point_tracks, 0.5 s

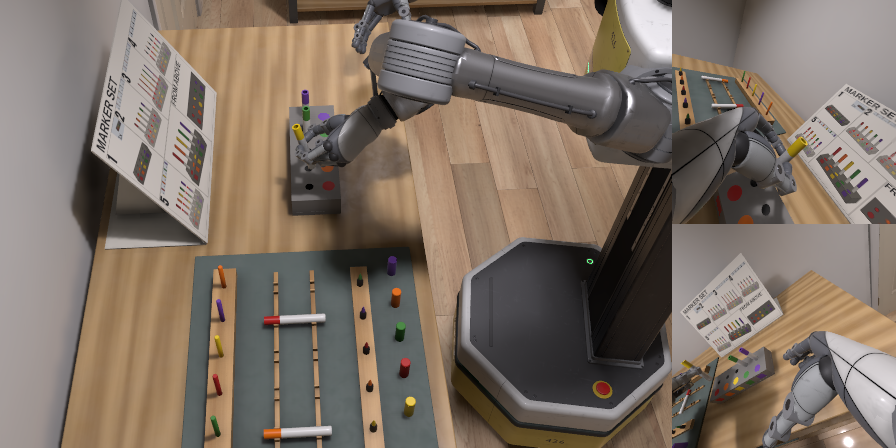R 101 -387 1589, -10 97 -22, -88 2 47, 104, tips 9 -10 133, 25 112 135, 6 113 135, -11 113 131. L -64 -146 1395, -80 9 59, 32 -78 54, 2, tips 18 -37 122, 19 -64 123, 7 -48 71, -11 -45 62. Base. Camera 1145, 0 -62 -78
0: (387.7, -12.4, 1.616)
1: (410.3, 35.0, 1.560)
2: (356.5, 42.8, 1.618)
3: (0.009, -0.010, 0.133)
4: (0.025, 0.112, 0.135)
5: (0.006, 0.113, 0.135)
6: (-0.011, 0.113, 0.131)
10: (353.2, 133.6, 1.323)
11: (302.3, 139.5, 1.401)
12: (298.1, 148.2, 1.389)
13: (0.018, -0.037, 0.122)
14: (0.019, -0.064, 0.123)
15: (0.007, -0.048, 0.071)
16: (-0.011, -0.045, 0.062)
base: (0.000, 0.000, 0.000)

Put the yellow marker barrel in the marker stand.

0: (387.7, -12.5, 1.616)
1: (410.3, 34.9, 1.560)
2: (356.5, 42.7, 1.618)
5: (0.007, 0.113, 0.135)
10: (359.5, 127.4, 1.407)
11: (305.6, 120.0, 1.466)
12: (301.3, 126.8, 1.455)
13: (0.017, -0.042, 0.121)
14: (0.019, -0.060, 0.121)
15: (0.007, -0.048, 0.070)
